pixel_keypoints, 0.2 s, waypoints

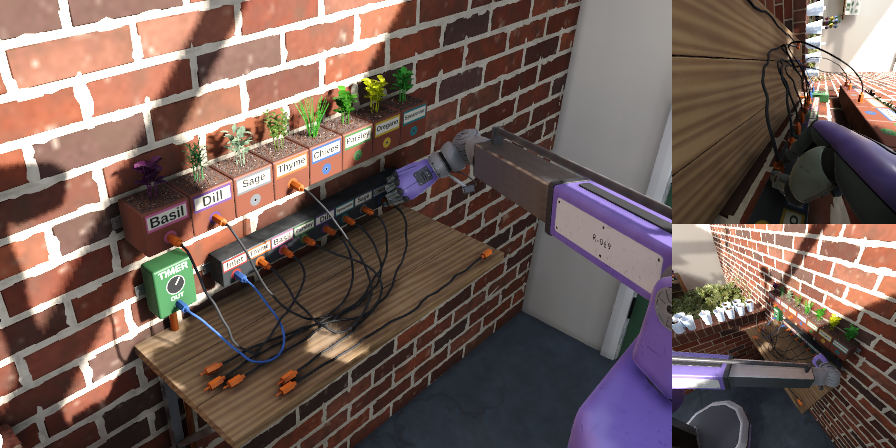R 131 -56 1592, -58 33 74, -63 40 -67, 0, tips 18 40 121, 16 62 122, 7 33 70, -8 29 64, -17 31 57. Base. Camera 878, 0 -85 -53

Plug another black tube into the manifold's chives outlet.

R585437501555461502548468499t496524487i505473489m500499501r500500499l501500501 B500500500
